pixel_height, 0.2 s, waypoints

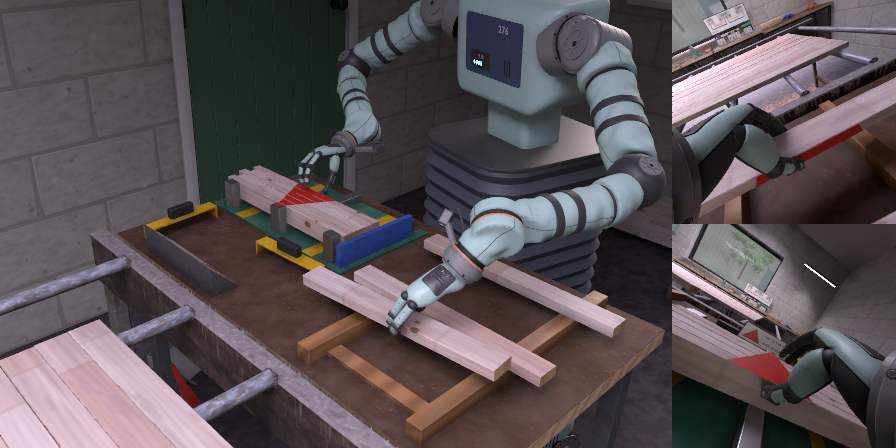R -41 621 1435, -27 79 -55, -71 -55 -43, 47, tips 13 10 104, 17 70 105, 3 69 105. L 110 612 894, -29 91 31, 71 -2 70, 35, tips 12 -16 104, 16 -64 105, 4 -64 105. Base. Camera 705, 0 45 89, 100 -1 0

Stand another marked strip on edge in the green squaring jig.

R322174115497497504501t501500500m500500500 L397295109509498492485t504461483i501528490m501516495 B500500500
